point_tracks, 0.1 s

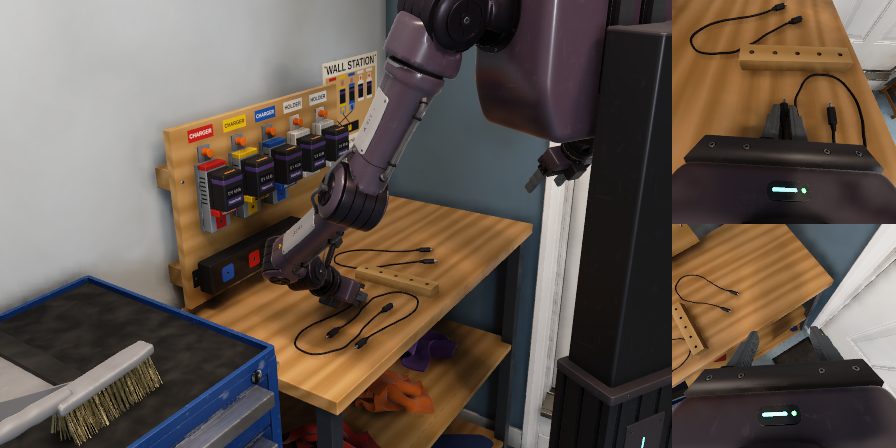R 477 -93 1528, -24 51 83, 90 -19 38, 74. L 50 158 1482, 53 30 79, 77 22 -60, 11. Base. Camera 719, -3 -93 -37
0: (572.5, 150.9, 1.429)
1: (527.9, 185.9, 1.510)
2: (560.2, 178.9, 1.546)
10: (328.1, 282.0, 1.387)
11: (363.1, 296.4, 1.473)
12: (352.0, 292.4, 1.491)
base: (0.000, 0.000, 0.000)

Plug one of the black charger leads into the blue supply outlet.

0: (572.5, 151.0, 1.429)
1: (527.9, 185.9, 1.510)
2: (560.2, 178.9, 1.547)
10: (327.8, 278.6, 1.384)
11: (360.9, 292.5, 1.473)
12: (353.7, 289.9, 1.485)
